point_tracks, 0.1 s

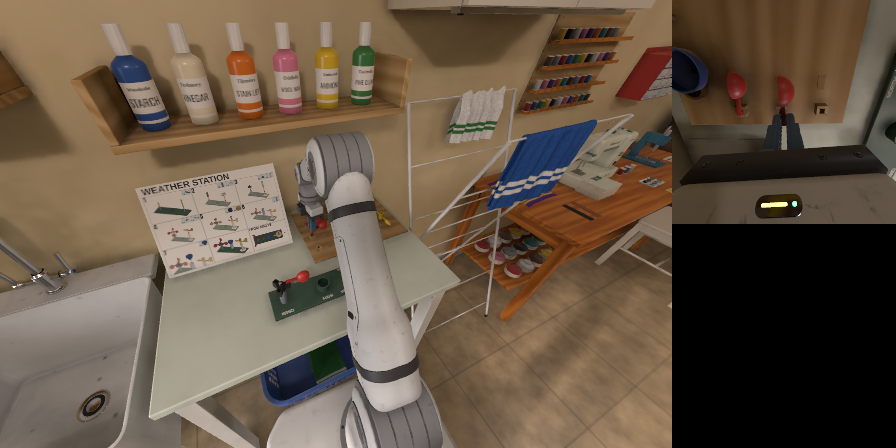R -88 11 900, 0 76 65, 49 57 -66, 7. Base. Camera 660, 0 -76 -65
0: (309.1, 199.5, 0.822)
1: (309.8, 224.0, 0.909)
2: (312.9, 228.2, 0.891)
base: (0.000, 0.000, 0.000)

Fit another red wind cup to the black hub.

0: (306.7, 198.7, 0.796)
1: (307.5, 224.9, 0.879)
2: (310.9, 227.6, 0.868)
